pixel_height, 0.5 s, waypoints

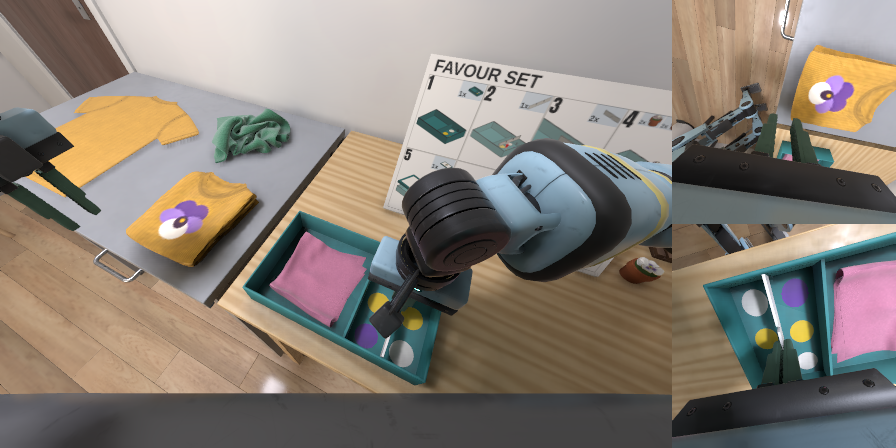R 102 382 134, 0 100 0, -90 0 44, 2. L -357 261 213, 15 99 -7, 43 0 90, 20. Base. Head 0 53. Camera 432, 0 80 60, 100 0 0

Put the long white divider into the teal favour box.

R398303038500500500498 L076213171 B500500500
